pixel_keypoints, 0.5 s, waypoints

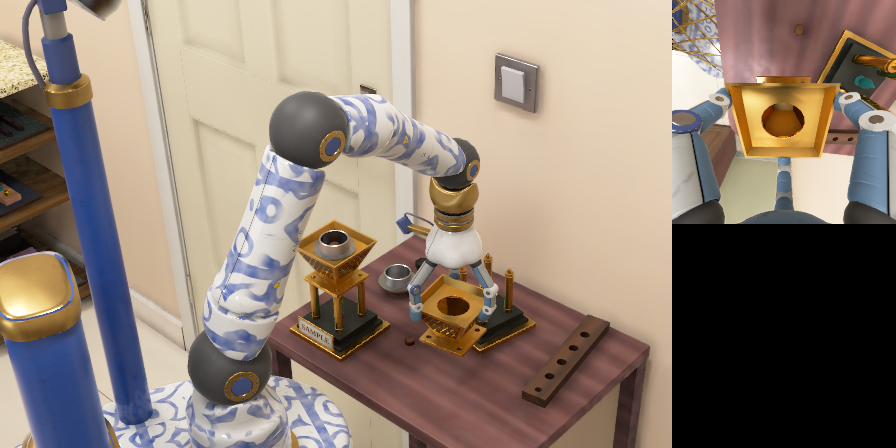R 186 123 1683, 6 84 53, 91 -26 31, 102, tips 0 -66 146, 50 29 146, -46 27 147. Camera 1171, -5 -84 -54

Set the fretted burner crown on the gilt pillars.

R639426521605527529670516511t500516501i482484499m513491499
